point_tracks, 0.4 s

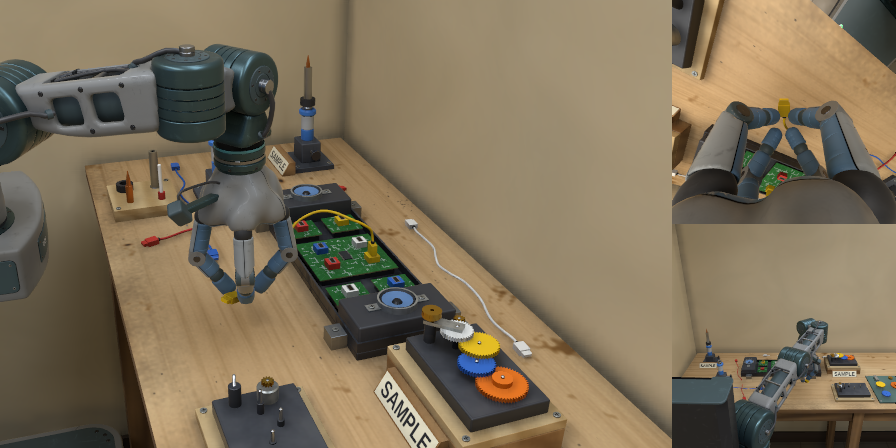R -113 72 979, -1 88 47, -12 -46 88, 18, tips 0 -21 157, 21 0 157, 0 16 156, -17 0 155. Base. Camera 1359, 3 -89 -45
0: (240.5, 194.4, 0.923)
1: (244.8, 289.0, 0.962)
2: (244.2, 272.9, 0.995)
3: (0.000, -0.021, 0.157)
4: (0.021, 0.000, 0.157)
5: (0.000, 0.016, 0.156)
6: (-0.017, 0.000, 0.155)
base: (0.000, 0.000, 0.000)

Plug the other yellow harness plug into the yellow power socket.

0: (249.1, 170.3, 0.972)
1: (242.7, 260.3, 1.012)
2: (259.7, 249.6, 1.039)
3: (0.000, -0.019, 0.156)
4: (0.019, 0.000, 0.156)
6: (-0.017, 0.000, 0.156)
